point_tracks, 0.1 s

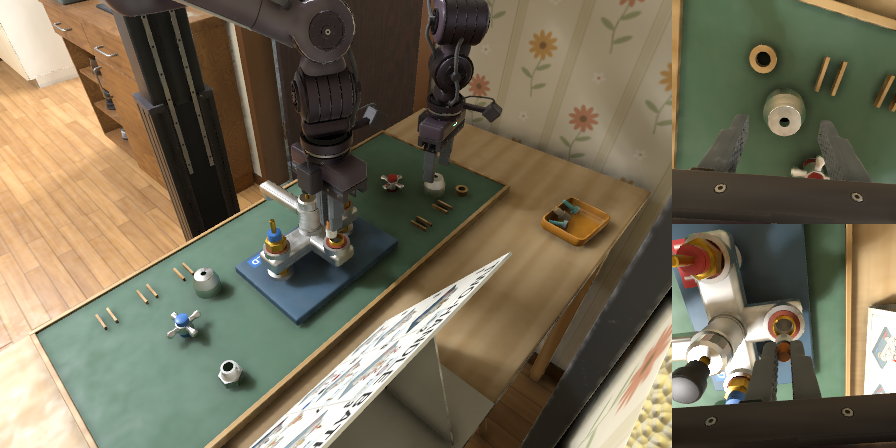R -8 -8 673, 3 75 66, 67 47 -57, 11. L 207 -115 888, 4 75 66, -58 56 -60, 62. Base. Camera 580, -4 -75 -66
0: (326.4, 152.1, 0.593)
1: (323.4, 213.6, 0.682)
2: (336.7, 222.9, 0.664)
10: (443.0, 113.2, 0.810)
11: (426.9, 176.6, 0.864)
12: (444.2, 157.7, 0.913)
base: (0.000, 0.000, 0.000)

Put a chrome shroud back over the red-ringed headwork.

0: (331.4, 152.5, 0.601)
1: (330.3, 214.9, 0.686)
2: (339.4, 220.6, 0.675)
10: (443.3, 114.0, 0.809)
11: (426.9, 177.2, 0.864)
12: (444.2, 158.1, 0.913)
